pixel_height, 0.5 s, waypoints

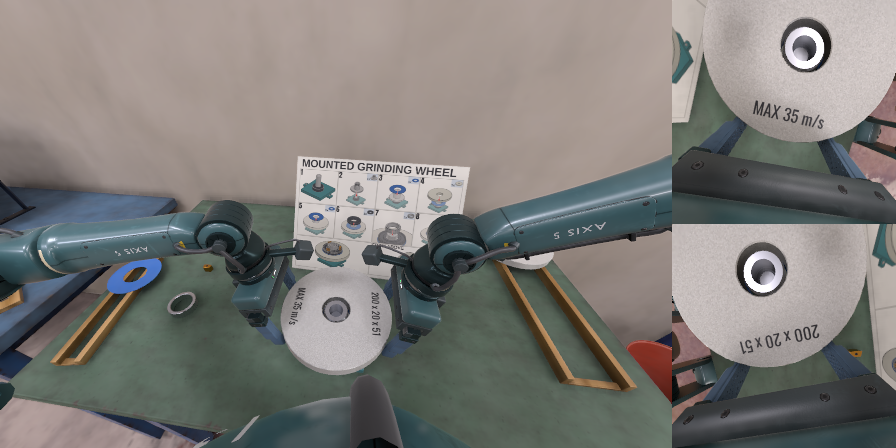R 95 403 219, -27 96 3, 11 0 99, 97. L -95 401 239, 26 97 -1, -10 1 -100, 97. Base. Camera 497, 0 62 78, 100 0 0

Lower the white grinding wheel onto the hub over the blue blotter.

R380326064502501503499 L291319065500502496499 B500500500
